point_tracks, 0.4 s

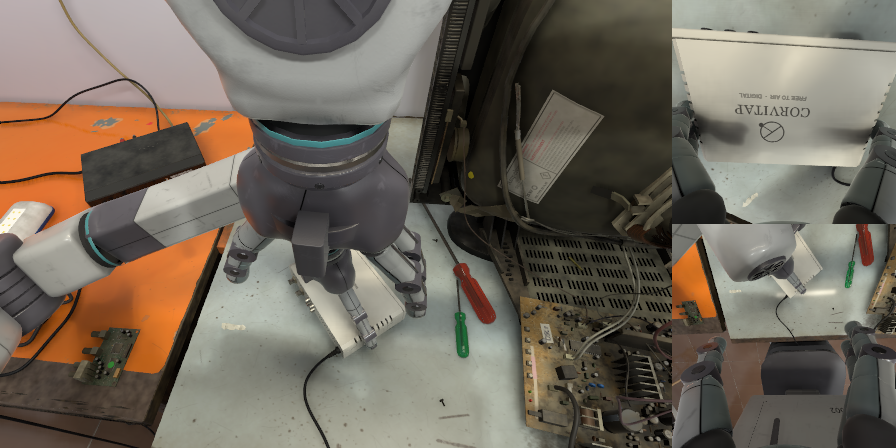R -8 46 284, -1 56 83, 99 11 -6, 126, tips 0 -75 146, 12 74 147, -12 74 147. L 1 115 566, 11 58 81, 53 66 -54, 126, tips 0 95 131, 12 -93 134, -12 -94 134. Camera 536, -3 -62 -79
0: (321.9, 182.5, 0.185)
1: (238.1, 268.8, 0.288)
2: (414.9, 290.0, 0.279)
3: (0.000, -0.075, 0.146)
4: (0.012, 0.074, 0.147)
5: (-0.012, 0.074, 0.147)
10: (326.4, 256.8, 0.469)
11: (361.4, 330.3, 0.527)
12: (313.5, 261.5, 0.605)
13: (0.000, 0.095, 0.131)
14: (0.012, -0.093, 0.134)
15: (-0.012, -0.094, 0.134)

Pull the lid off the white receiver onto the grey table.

0: (342.0, 293.0, 0.248)
1: (272.5, 292.0, 0.367)
2: (408.9, 325.7, 0.356)
10: (322.4, 256.1, 0.471)
11: (351.5, 333.8, 0.525)
12: (316.7, 259.0, 0.610)
13: (0.000, 0.068, 0.144)
14: (0.012, -0.073, 0.144)
15: (-0.012, -0.072, 0.145)
